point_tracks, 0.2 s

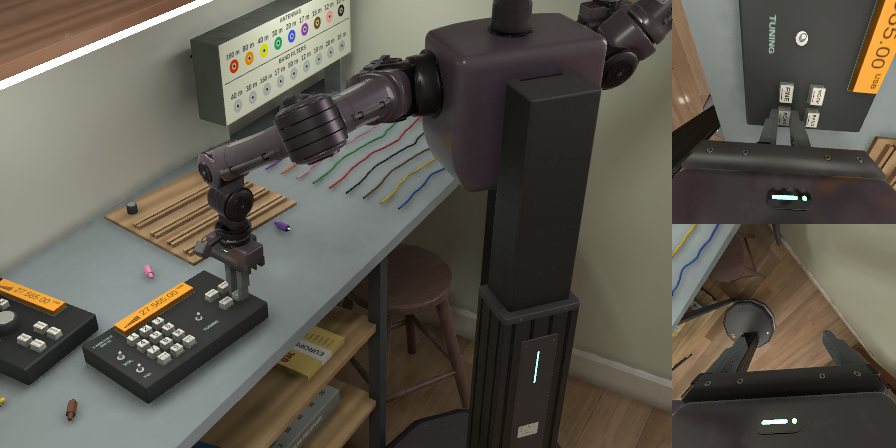R 607 -392 1930, 2 85 53, 95 -18 25, 110. L -192 131 1646, 1 85 52, -77 -33 54, 16. Base. Camera 1038, -3 -85 -53
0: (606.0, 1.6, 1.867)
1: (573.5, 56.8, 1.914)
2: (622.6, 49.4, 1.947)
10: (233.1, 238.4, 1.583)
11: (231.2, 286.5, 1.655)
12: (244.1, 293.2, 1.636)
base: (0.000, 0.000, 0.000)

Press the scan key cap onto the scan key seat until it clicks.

0: (605.1, 1.3, 1.866)
1: (572.7, 56.6, 1.914)
2: (621.8, 49.0, 1.946)
10: (233.4, 242.2, 1.587)
11: (235.1, 291.3, 1.656)
12: (242.3, 295.0, 1.645)
